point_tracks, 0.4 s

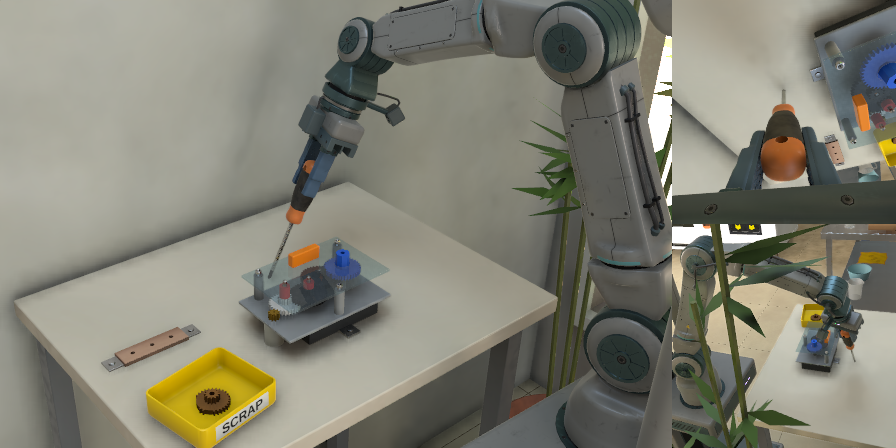R -45 -62 1350, -41 86 30, 37 46 -80, 31. Camera 1617, 2 -87 -49
0: (337.5, 110.2, 1.313)
1: (299.2, 174.8, 1.371)
2: (311.0, 189.2, 1.329)

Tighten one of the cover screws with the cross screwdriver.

0: (328.1, 91.5, 1.311)
1: (296.9, 163.9, 1.351)
2: (303.7, 169.0, 1.336)
